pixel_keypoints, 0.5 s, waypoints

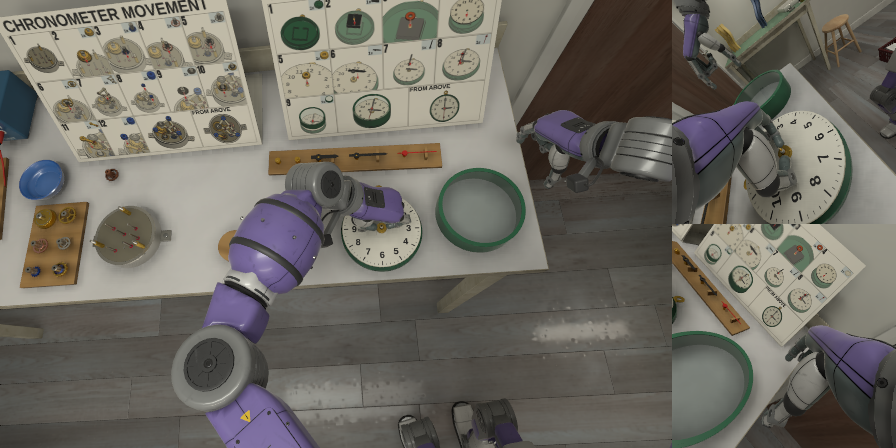R 357 -116 725, 8 33 94, -36 -87 33, 56, tips 15 -2 125, 15 95 125, 6 44 74, -10 40 66. L 88 6 790, 8 32 94, -99 11 5, 7, tips 18 -32 105, 18 -63 108, 6 -45 63, -10 -43 56. Base. Camera 777, -8 -32 -94

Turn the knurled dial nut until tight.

R727346500707427501687379499i500501500m500500499r500500500 L546470502534505502554502501t499507501i499490499m500500506r500501505 B500500500
